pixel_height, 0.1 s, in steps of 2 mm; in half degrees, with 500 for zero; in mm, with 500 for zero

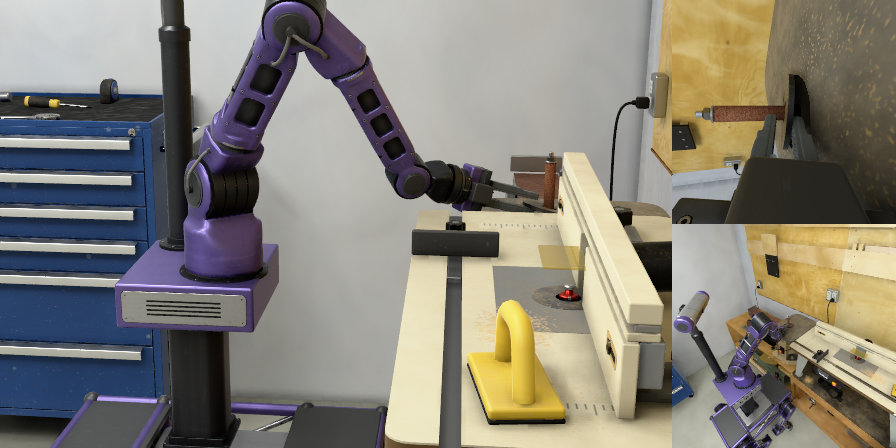R 342 484 1871, 91 28 31, -26 96 -11, 16. Camera 1470, 0 27 96, 100 0 0

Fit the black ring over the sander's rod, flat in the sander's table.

R527202493499500502500
